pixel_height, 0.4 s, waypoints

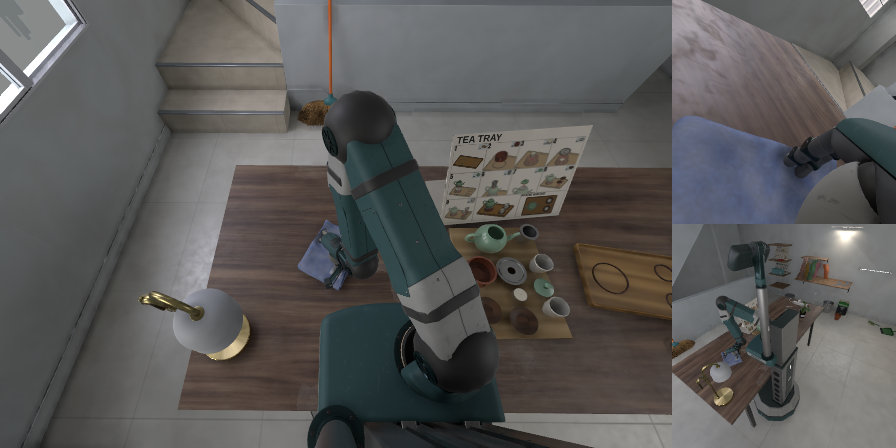R -16 822 365, -4 100 8, -48 -9 87, 96, tips 16 -8 122, 21 106 124, 5 106 125. Base. Head 0 60. Camera 848, 0 87 50, 100 0 0

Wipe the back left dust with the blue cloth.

R325255025501496501500t503500500i500500500m500500500 B500500500
